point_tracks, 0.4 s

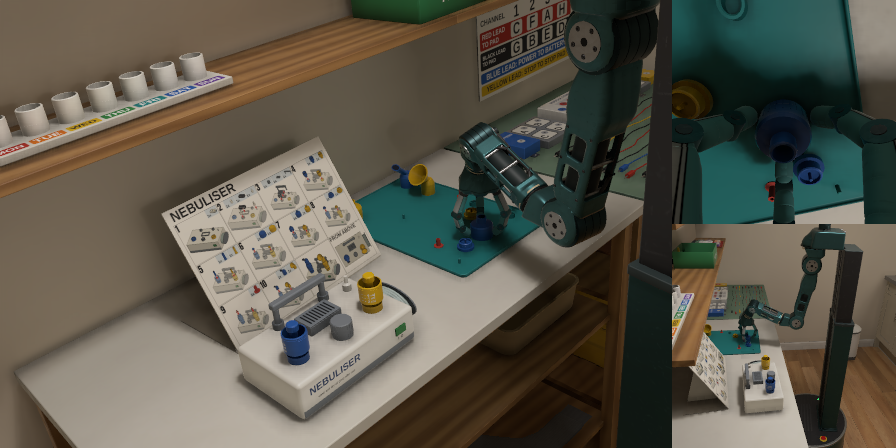R 329 3 1612, 13 87 47, -14 48 -87, 56, tips 0 -37 152, 31 18 152, -32 18 152. Base. Camera 827, -13 -88 -47
0: (478.5, 176.2, 1.556)
1: (479.7, 216.3, 1.646)
2: (481.0, 232.6, 1.579)
3: (0.000, -0.037, 0.152)
4: (0.031, 0.018, 0.152)
5: (-0.032, 0.018, 0.152)
base: (0.000, 0.000, 0.000)

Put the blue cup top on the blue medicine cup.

0: (478.5, 176.7, 1.557)
1: (479.8, 217.7, 1.642)
2: (480.9, 231.9, 1.584)
3: (0.000, -0.034, 0.152)
4: (0.027, 0.016, 0.152)
5: (-0.026, 0.015, 0.153)
